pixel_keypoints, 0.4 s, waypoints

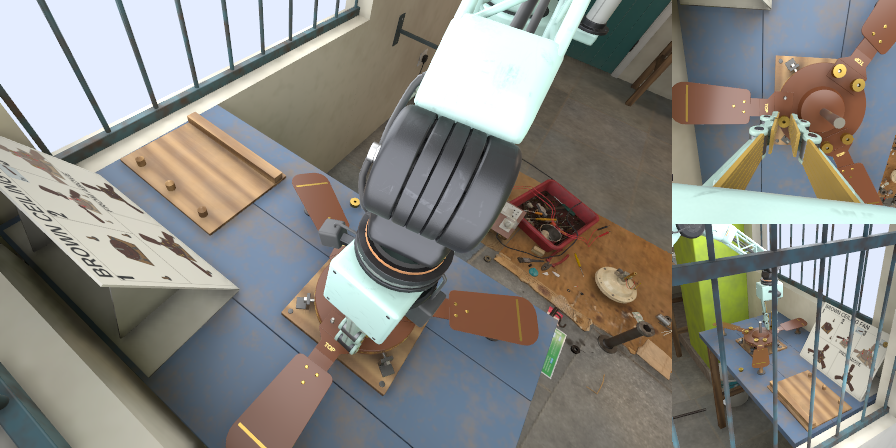R 33 164 525, -12 58 81, 66 -56 50, 21. Camera 610, 12 -58 -81

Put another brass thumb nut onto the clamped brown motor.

R537610501514661516527658485
